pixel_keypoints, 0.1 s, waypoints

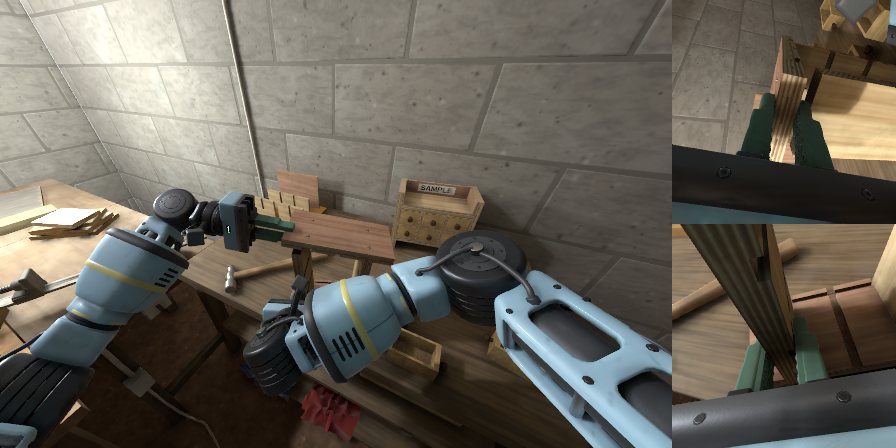R -75 169 536, 7 -12 99, 100 4 -6, 18. L -96 17 445, 98 19 3, -18 80 57, 18. Base. Head -4 35. Camera 1331, 0 -82 -57

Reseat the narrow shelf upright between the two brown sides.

R456647502464604500473606503 L390495500451517488451505511 B500500500 E501500
